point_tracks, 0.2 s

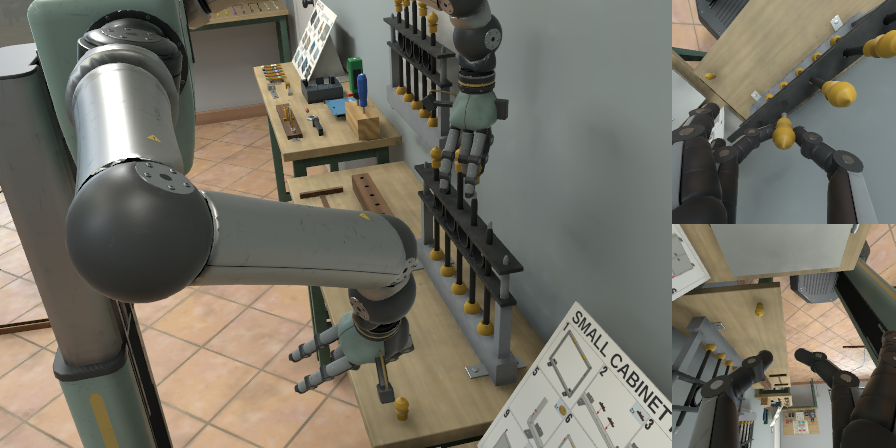R 47 196 932, -2 52 85, -98 17 -13, 24, tips 0 -22 145, 23 102 129, 0 20 147, -23 103 129. L 246 -96 1143, 9 87 48, 55 -44 71, 17, tips 0 18 144, 23 -78 145, 0 -16 146, -23 -78 145. Base. Camera 1618, -8 -87 -48
0: (373.9, 327.3, 0.830)
1: (382.8, 356.4, 0.935)
2: (352.9, 362.3, 0.930)
3: (0.000, -0.022, 0.145)
4: (0.023, 0.102, 0.129)
5: (0.000, 0.020, 0.147)
6: (-0.023, 0.103, 0.129)
10: (475.3, 103.1, 1.085)
11: (478.2, 164.6, 1.156)
12: (469.9, 172.5, 1.130)
13: (0.000, 0.018, 0.144)
14: (0.023, -0.078, 0.145)
15: (0.000, -0.016, 0.146)
16: (-0.023, -0.078, 0.145)
base: (0.000, 0.000, 0.000)

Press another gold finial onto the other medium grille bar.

0: (373.8, 327.1, 0.830)
1: (382.7, 356.3, 0.935)
2: (352.9, 362.3, 0.930)
3: (0.000, -0.023, 0.145)
5: (0.000, 0.019, 0.146)
10: (475.2, 107.4, 1.090)
11: (476.4, 170.2, 1.154)
12: (471.7, 174.7, 1.140)
13: (0.000, -0.012, 0.128)
14: (0.023, -0.081, 0.144)
15: (0.000, 0.027, 0.118)
16: (-0.023, -0.080, 0.144)
base: (0.000, 0.000, 0.001)
